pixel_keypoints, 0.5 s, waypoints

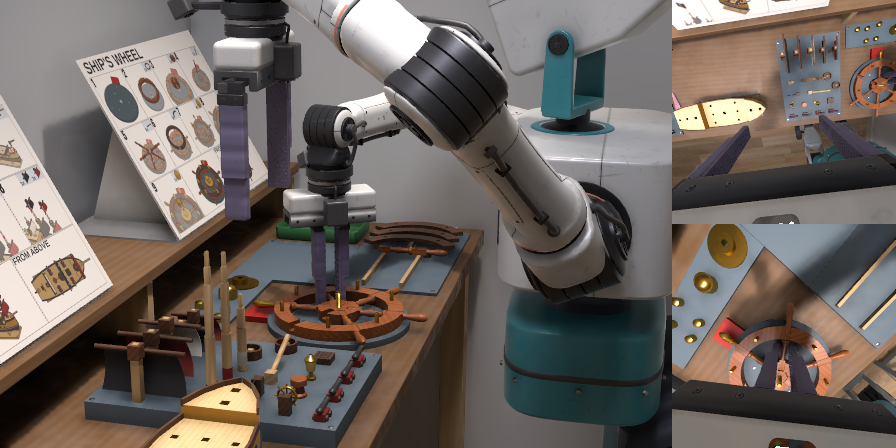R -8 109 1674, 1 96 27, 97 -8 25, 18. L -82 -35 1199, 1 96 28, 26 -27 93, 128. Base. Camera 584, -1 -96 -27

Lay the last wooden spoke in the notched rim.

R495466498480584497508581498 L420283500444426500400476500 B500500500
